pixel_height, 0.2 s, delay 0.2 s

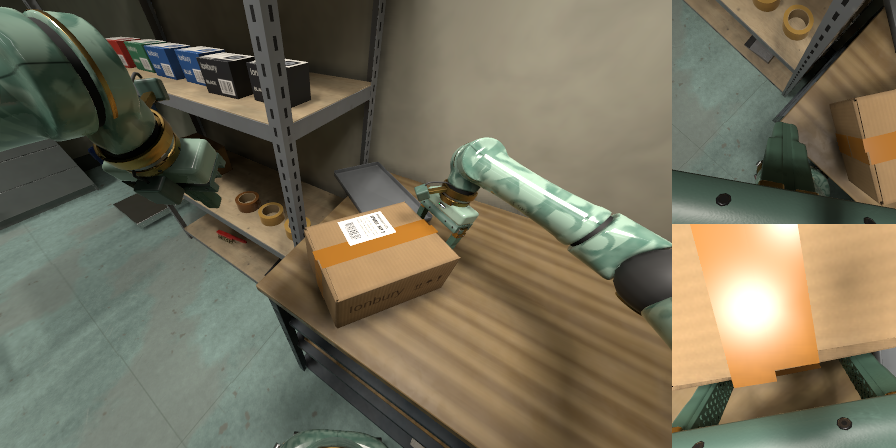R 233 423 371, -18 98 -8, -39 0 92, 90. L -203 231 286, 2 91 42, 100 0 -6, 0. Base. Head 3 45. Camera 498, 0 71 71, 100 0 0

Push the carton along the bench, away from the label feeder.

R413243074500500500500 L210199267 B500500500
